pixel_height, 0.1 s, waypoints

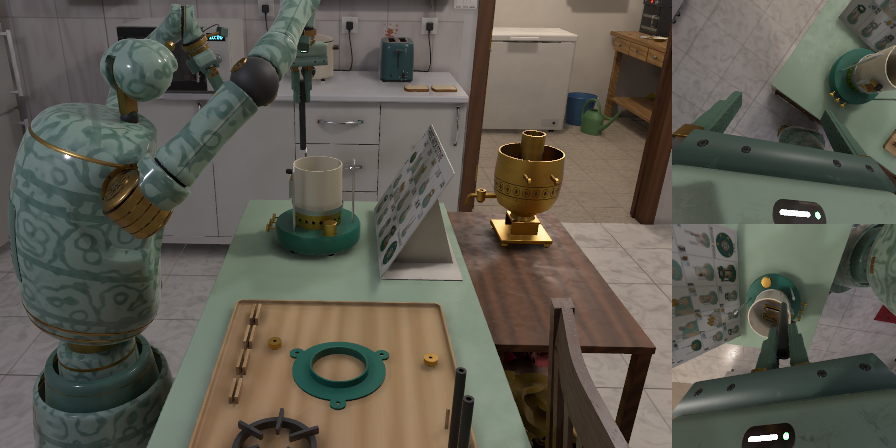R -77 312 1418, 0 100 0, -93 0 -36, 13. L -314 359 1701, 39 91 16, 38 0 -93, 110. Base. Camera 705, 0 41 91, 100 -1 0

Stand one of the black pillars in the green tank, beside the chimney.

R301096393499500500487 L220090346500500501500 B528562500
